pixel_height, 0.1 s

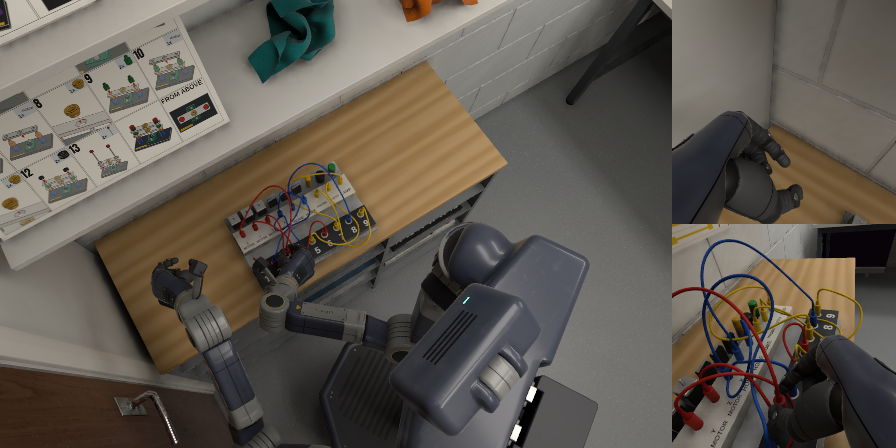R -116 1354 391, -37 74 57, 85 2 53, 3, tips 14 34 124, 16 57 126, 7 45 62, -10 43 56, -22 41 51. L -323 1143 300, 7 74 66, 99 0 -11, 11, tips 16 -28 124, 15 -66 126, 7 -43 74, -10 -40 66, -22 -39 60. Base. Camera 1444, 1 95 32, 100 -1 0

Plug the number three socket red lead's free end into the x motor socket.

R286250087500500500497t501510497i502489496m500500500r500499500l500500500 L182262301500500500499t500500500i500500500m500500500r500500499l500500500
